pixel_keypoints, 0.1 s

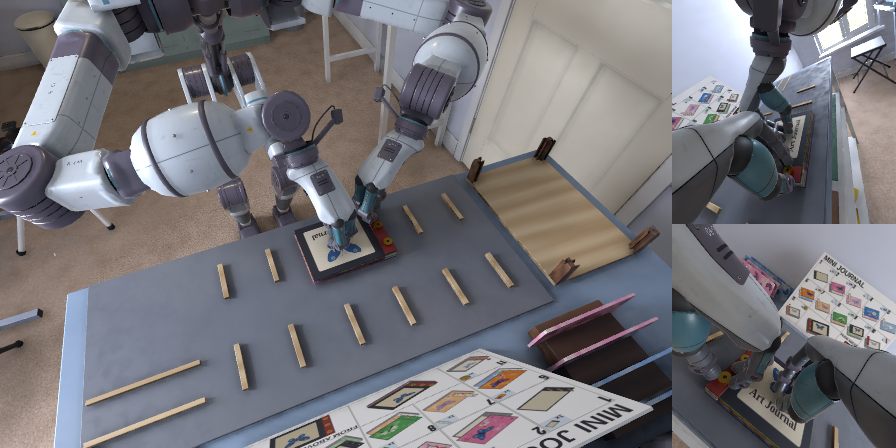R -1 20 739, 3 60 80, 50 68 -54, 0, tips 21 49 152, 33 69 154, 8 68 153. L 77 -36 775, -3 67 74, 58 -59 56, 13, tips 22 -41 154, 34 -75 155, 9 -75 154. Base. Camera 1449, -3 -60 -80

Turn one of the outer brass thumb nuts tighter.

R497463516496514514501524515t501502499i500499500m500500500 L543410499539471497531480504t500500499i500501499m500505500
